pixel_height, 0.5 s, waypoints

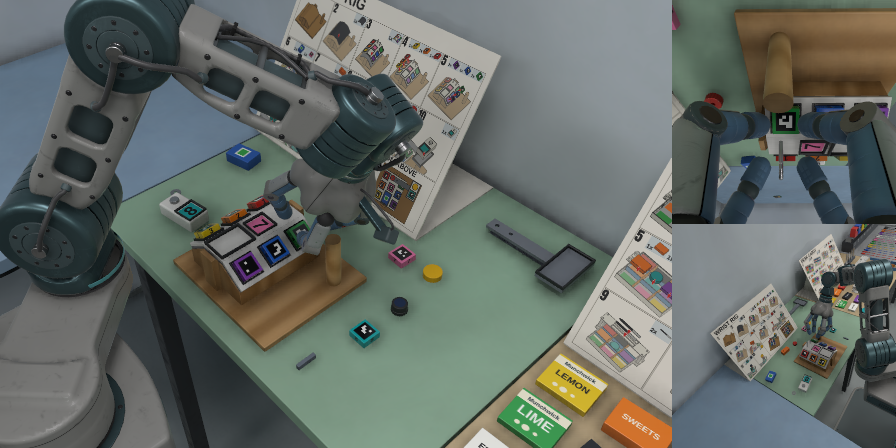R -45 640 718, -33 87 37, -93 -36 -1, 43, tips 0 -30 156, 30 0 157, 0 31 157, -31 0 157. Base. Camera 747, -1 67 74, 100 1 0

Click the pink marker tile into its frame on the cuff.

R286137208457511466505t500498501i503500501m500502501r498500501 B500500500
